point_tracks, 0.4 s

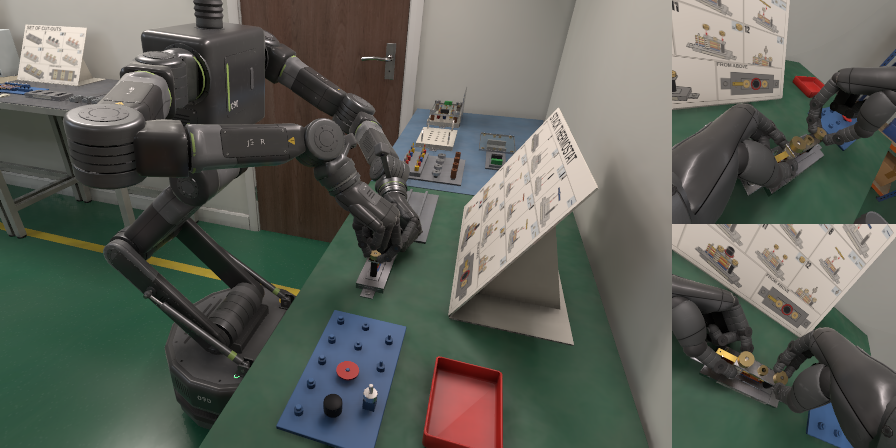R 71 50 771, -1 86 50, 93 19 -31, 10, tips 12 34 123, 24 59 124, 5 61 125, -10 40 59, -21 39 54. L 93 49 834, -55 75 -37, -78 -31 54, 6, tips 16 -32 125, 16 -61 125, 7 -44 65, -10 -43 57, -21 -41 52. Base. Camera 491, 1 -87 -50
0: (378.1, 191.0, 0.710)
1: (366.1, 248.9, 0.776)
2: (382.1, 252.4, 0.766)
3: (0.012, 0.034, 0.123)
4: (0.024, 0.059, 0.124)
5: (0.005, 0.061, 0.125)
6: (-0.010, 0.040, 0.059)
7: (-0.021, 0.039, 0.054)
10: (411.9, 203.4, 0.879)
11: (376.9, 245.8, 0.841)
12: (387.9, 250.2, 0.827)
13: (0.016, -0.032, 0.125)
14: (0.016, -0.061, 0.125)
15: (0.007, -0.044, 0.065)
16: (-0.010, -0.043, 0.057)
17: (-0.021, -0.041, 0.052)
base: (0.000, 0.000, 0.000)

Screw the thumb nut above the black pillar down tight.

0: (379.0, 190.9, 0.711)
1: (370.8, 248.6, 0.777)
2: (379.7, 252.6, 0.766)
3: (0.019, 0.059, 0.113)
4: (0.021, 0.051, 0.121)
5: (0.005, 0.044, 0.118)
6: (-0.010, 0.042, 0.056)
7: (-0.021, 0.040, 0.052)
10: (412.2, 203.4, 0.878)
11: (378.3, 246.2, 0.840)
12: (386.9, 249.7, 0.829)
13: (0.016, -0.039, 0.123)
14: (0.016, -0.055, 0.123)
